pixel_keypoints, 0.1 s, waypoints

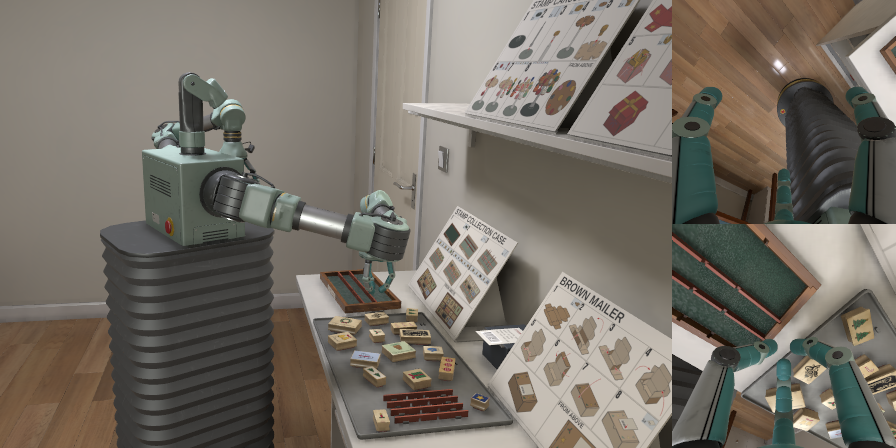R 112 182 1741, 0 97 25, 42 23 -88, 18, tips 0 -17 146, 15 8 146, -15 8 146. L -343 -130 2048, -1 97 25, 100 3 -7, 142, tips 0 82 147, 71 -41 147, -71 -41 147. Base. Camera 1507, 2 -97 -25

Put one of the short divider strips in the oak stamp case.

R551551437547610441551620433i500500500m500500500 L397388500421442500374440500 B500500500
